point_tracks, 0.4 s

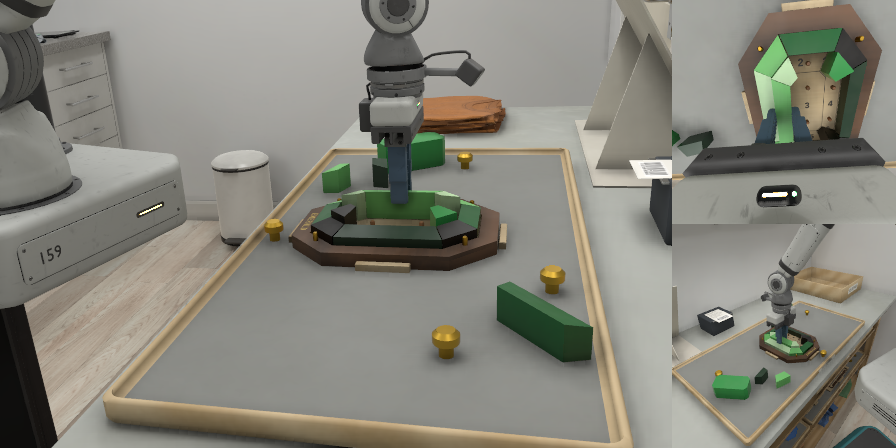R 81 -43 882, 7 93 35, -24 36 -90, 21. Camera 340, -7 -93 -35
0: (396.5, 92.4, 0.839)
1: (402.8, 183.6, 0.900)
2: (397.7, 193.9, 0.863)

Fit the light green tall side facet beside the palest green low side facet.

0: (396.5, 89.3, 0.838)
1: (403.7, 179.0, 0.906)
2: (396.7, 193.1, 0.855)
